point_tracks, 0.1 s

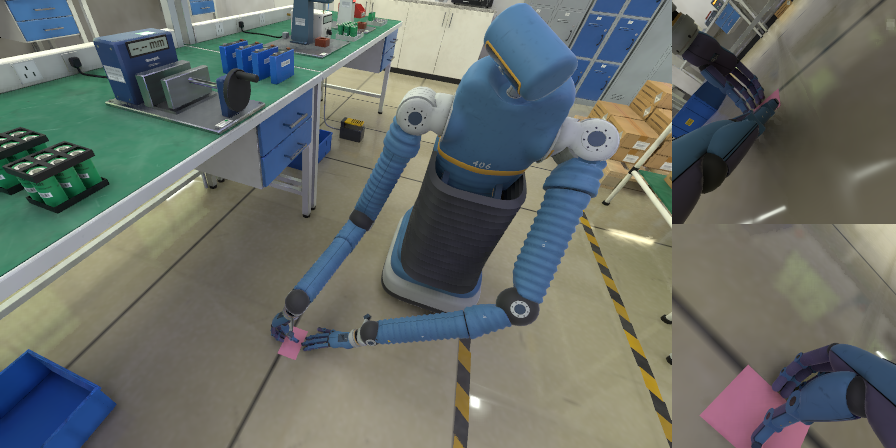R -187 460 1204, 22 82 53, -93 2 36, 47, tips 15 11 144, 23 72 142, 6 74 142, -10 73 137. L -8 518 1241, -20 72 66, 97 21 6, 31, tips 62 -121 83, 27 -161 111, 4 -173 117, -18 -162 112. Camera 1181, 8 -74 -67
0: (278.7, 318.4, 1.141)
1: (295.8, 339.0, 1.192)
2: (281.1, 337.0, 1.217)
3: (0.015, 0.011, 0.144)
4: (0.023, 0.072, 0.142)
5: (0.006, 0.074, 0.142)
6: (-0.010, 0.073, 0.137)
10: (339.3, 334.9, 1.162)
11: (339.2, 349.9, 1.243)
12: (327.0, 347.5, 1.240)
13: (0.062, -0.121, 0.083)
14: (0.027, -0.161, 0.111)
15: (0.004, -0.173, 0.117)
16: (-0.018, -0.162, 0.112)

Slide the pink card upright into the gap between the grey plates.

0: (279.2, 318.7, 1.143)
1: (296.4, 339.2, 1.194)
2: (282.0, 337.4, 1.218)
5: (0.006, 0.072, 0.144)
6: (-0.010, 0.073, 0.138)
10: (338.8, 335.1, 1.163)
11: (339.0, 350.0, 1.244)
12: (327.5, 347.9, 1.242)
13: (0.062, -0.120, 0.084)
15: (0.004, -0.167, 0.123)
16: (-0.018, -0.162, 0.113)
